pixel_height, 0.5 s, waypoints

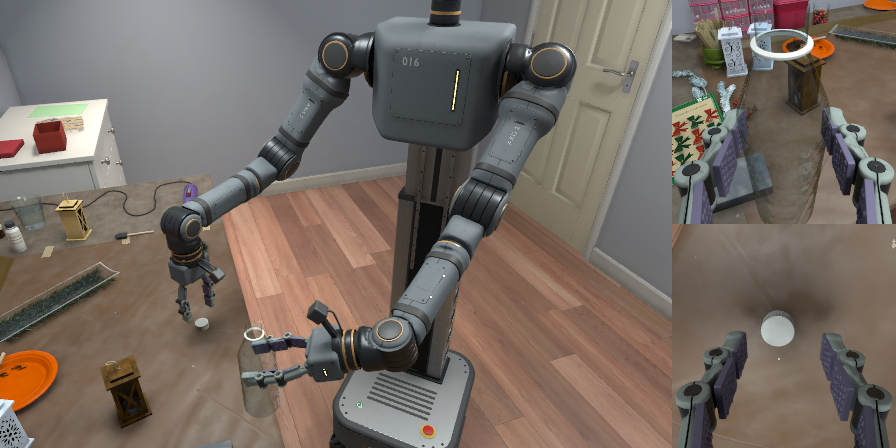R -321 737 835, 1 100 -1, -55 0 -83, 55. L -127 596 541, -96 26 8, 8 0 100, 56. Camera 807, 0 52 86, 100 0 0

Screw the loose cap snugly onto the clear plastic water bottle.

R200319023501492501500 L257361211500500500497
